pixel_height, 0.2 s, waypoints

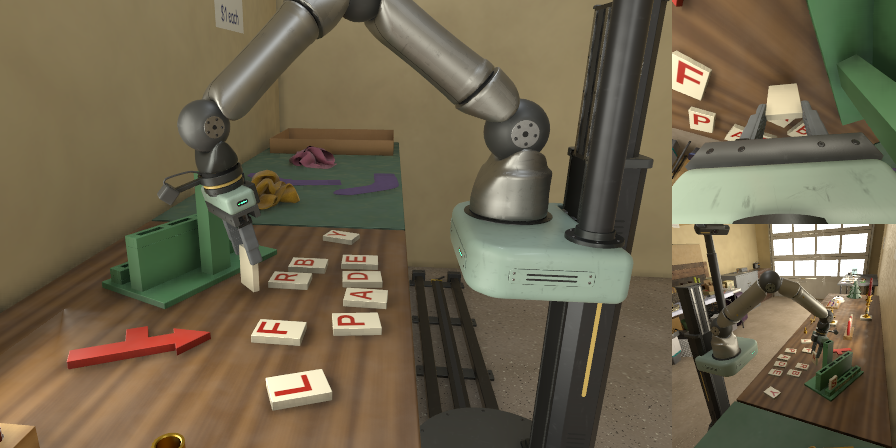R -151 295 795, 21 96 15, -57 0 82, 49. Base. Camera 374, 0 30 96, 100 0 0

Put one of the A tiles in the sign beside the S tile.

R237227121498490505490 B500500500
